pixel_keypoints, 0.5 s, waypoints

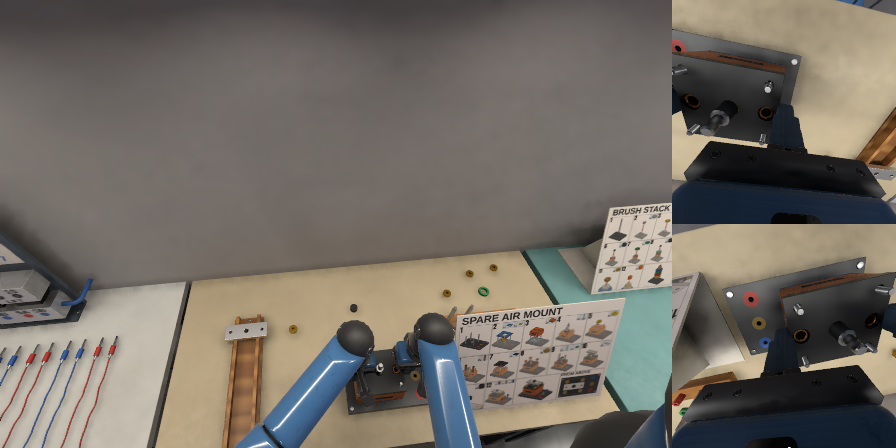R 179 368 805, -9 67 74, -99 1 -14, 0. L 41 380 793, 1 67 74, -99 9 -6, 0. Base. Camera 1765, 0 -67 -74

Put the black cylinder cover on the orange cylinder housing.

R581687504571713504561714502 L518698502514722503522721502 B500500500
